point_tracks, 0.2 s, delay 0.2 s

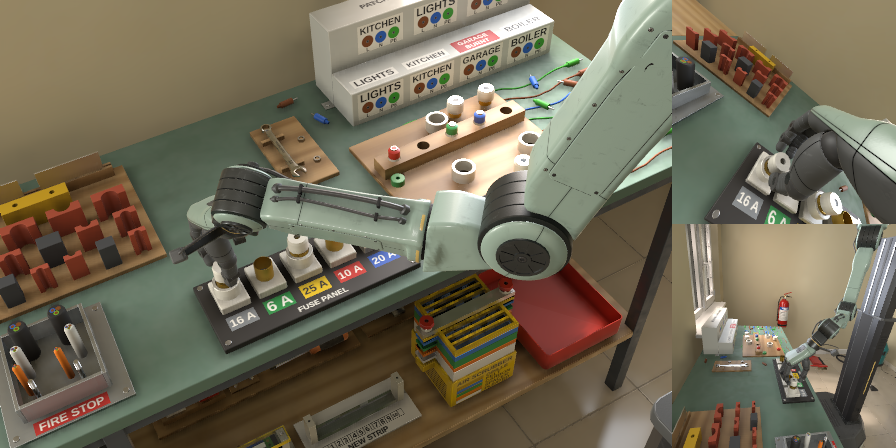R -175 64 1194, 7 70 71, -49 -60 63, 35, tips 20 29 149, 31 83 150, 8 83 150, -13 49 78. Base. Camera 975, -6 -70 -71
0: (207.2, 208.9, 1.109)
1: (229.0, 275.6, 1.177)
2: (214.8, 253.0, 1.212)
3: (0.020, 0.029, 0.149)
4: (0.031, 0.083, 0.150)
5: (0.008, 0.083, 0.150)
6: (-0.013, 0.049, 0.078)
base: (0.000, 0.000, 0.000)

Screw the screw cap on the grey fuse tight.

0: (207.8, 209.2, 1.110)
1: (235.3, 271.6, 1.183)
2: (208.0, 257.3, 1.207)
6: (-0.013, 0.048, 0.080)
